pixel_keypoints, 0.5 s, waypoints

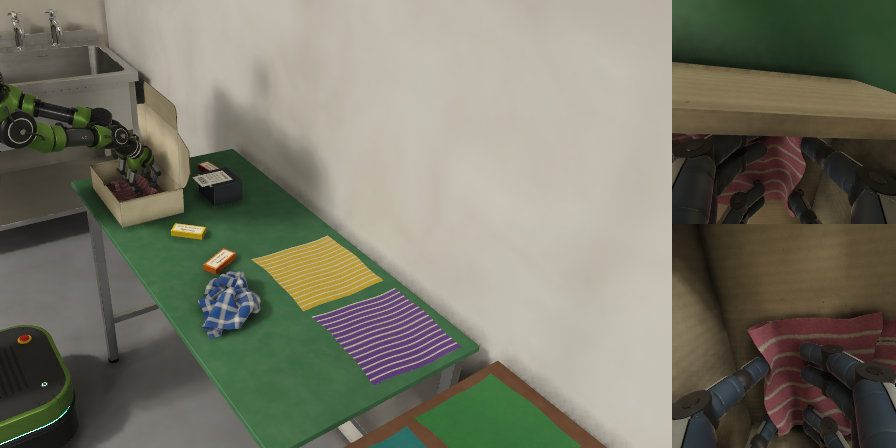R -655 -129 2093, -5 76 65, -80 35 -48, 28, tips 0 -23 146, 12 22 147, -12 22 147. L -703 -166 2145, 7 86 51, 80 -35 48, 28, tips 0 23 146, 12 -22 147, -12 -22 147. Base. Camera 1071, 9 -85 -52

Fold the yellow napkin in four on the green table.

R292335437300384435287387435t500500500i500500500m500500500 L276314449290364449273369445t500500500i500500500m500500500 B500500500
